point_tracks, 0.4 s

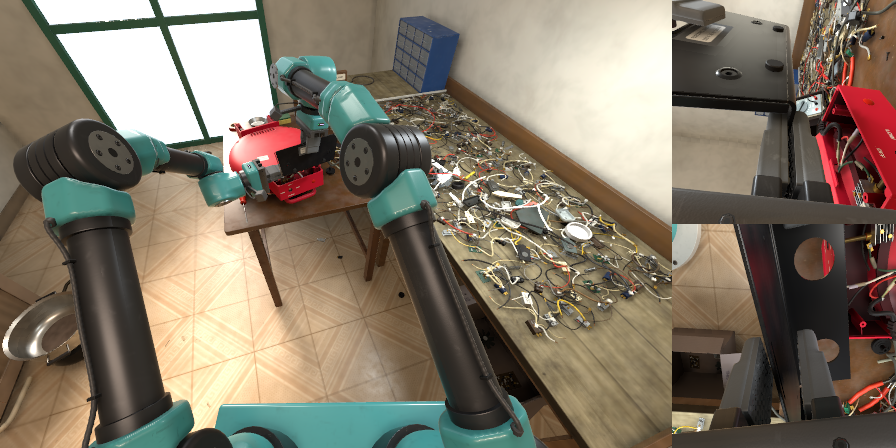R -77 -227 806, -15 72 68, -51 -65 57, 22. L -171 -164 850, 86 -38 34, -2 65 76, 2. Camera 739, 0 -66 -75
0: (312.7, 103.0, 0.725)
1: (311.9, 148.4, 0.794)
2: (305.4, 141.4, 0.818)
10: (240.8, 182.4, 0.808)
11: (279.5, 172.4, 0.858)
12: (278.6, 166.8, 0.842)

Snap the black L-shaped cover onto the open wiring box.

0: (313.0, 100.5, 0.720)
1: (312.1, 146.4, 0.789)
2: (305.6, 139.4, 0.813)
10: (240.8, 182.3, 0.808)
11: (279.5, 172.1, 0.857)
12: (278.6, 166.9, 0.842)
